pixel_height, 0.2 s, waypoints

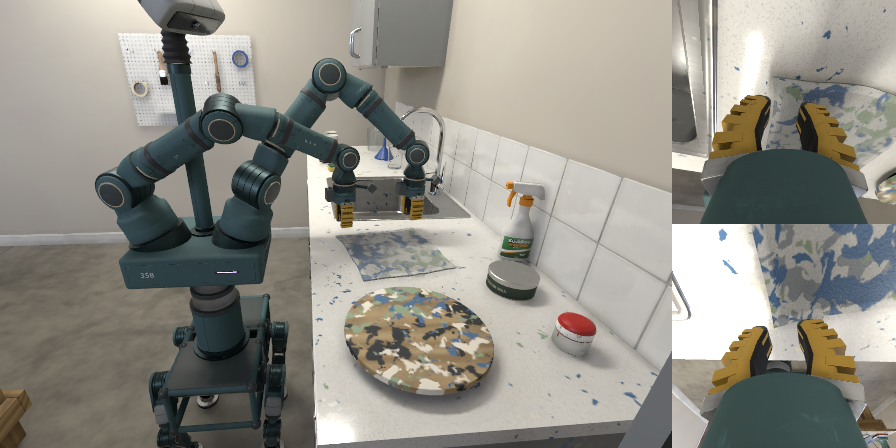R 28 420 958, 0 100 0, 26 0 -97, 32. L 248 419 1018, 0 100 0, 27 0 -96, 31. Camera 486, 0 41 91, 100 -1 0

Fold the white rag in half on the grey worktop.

R343222056500499500498 L410215057500500500499
